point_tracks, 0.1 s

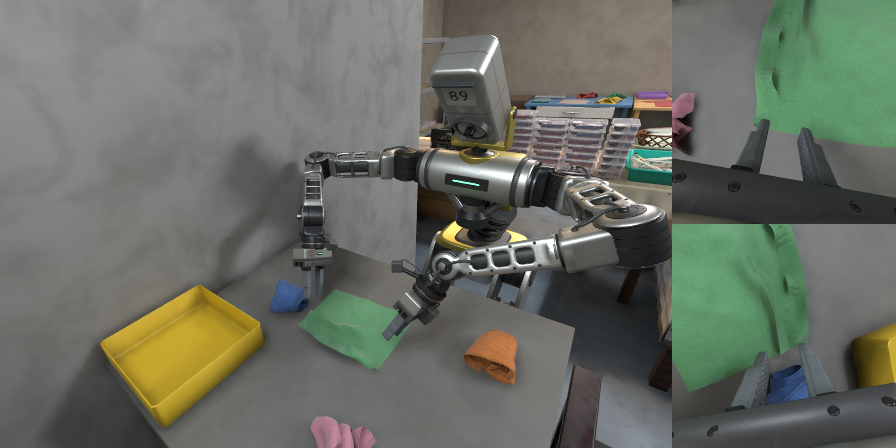R -63 187 896, 0 100 -4, -62 -3 -78, 34. L 131 248 754, -50 78 37, 62 2 79, 34. Base. Camera 637, -8 -89 -45
0: (312.1, 247.4, 0.900)
1: (318.7, 290.0, 0.917)
2: (305.3, 292.7, 0.874)
10: (423.2, 294.3, 0.709)
11: (397.3, 328.0, 0.775)
12: (386.1, 333.6, 0.733)
base: (0.000, 0.000, 0.000)

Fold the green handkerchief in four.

0: (311.6, 247.5, 0.897)
1: (320.6, 289.3, 0.923)
2: (303.2, 293.5, 0.868)
10: (421.7, 293.4, 0.709)
11: (398.8, 326.6, 0.782)
12: (384.0, 334.3, 0.728)
